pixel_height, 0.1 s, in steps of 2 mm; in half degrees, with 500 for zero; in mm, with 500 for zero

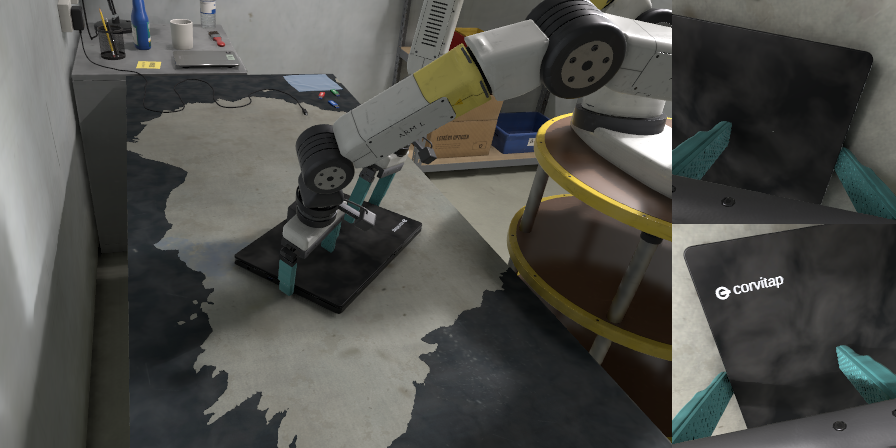R 107 593 999, -30 95 -10, -47 -24 -85, 110. L 3 593 794, -4 95 31, -56 24 -79, 110. Camera 1323, 5 54 84, 100 -9 0

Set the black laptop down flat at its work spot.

R358204375496497504500 L312251372505503497500
